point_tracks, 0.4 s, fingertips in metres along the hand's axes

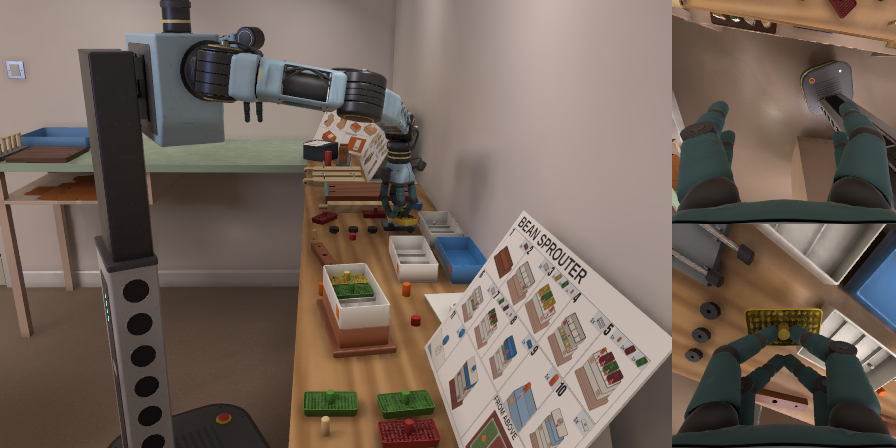R 160 -33 1464, 0 95 32, 58 26 -77, 8, tips 19 -12 131, 19 12 131, -19 6 131, -19 -6 131. L -252 -333 1704, -1 95 33, 16 32 -93, 112, tips 19 66 131, 19 -66 131, -19 -66 131, -19 66 131. Base. Camera 543, 1 -95 -32
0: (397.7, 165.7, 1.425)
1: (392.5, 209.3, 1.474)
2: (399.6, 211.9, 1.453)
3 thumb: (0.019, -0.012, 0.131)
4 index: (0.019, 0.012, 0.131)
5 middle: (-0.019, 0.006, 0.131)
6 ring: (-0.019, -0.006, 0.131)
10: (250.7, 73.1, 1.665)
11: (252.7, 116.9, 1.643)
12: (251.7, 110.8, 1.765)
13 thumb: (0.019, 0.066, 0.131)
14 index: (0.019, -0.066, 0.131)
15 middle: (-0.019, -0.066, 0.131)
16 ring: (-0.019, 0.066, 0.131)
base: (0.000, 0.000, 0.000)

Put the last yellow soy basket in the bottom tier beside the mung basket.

0: (400.5, 163.0, 1.309)
1: (394.9, 211.0, 1.354)
2: (401.9, 212.6, 1.342)
3 thumb: (0.019, -0.006, 0.128)
4 index: (0.019, 0.002, 0.127)
5 middle: (-0.019, -0.006, 0.126)
6 ring: (-0.019, 0.005, 0.125)
10: (250.7, 73.0, 1.664)
11: (252.7, 116.9, 1.642)
12: (251.7, 110.7, 1.764)
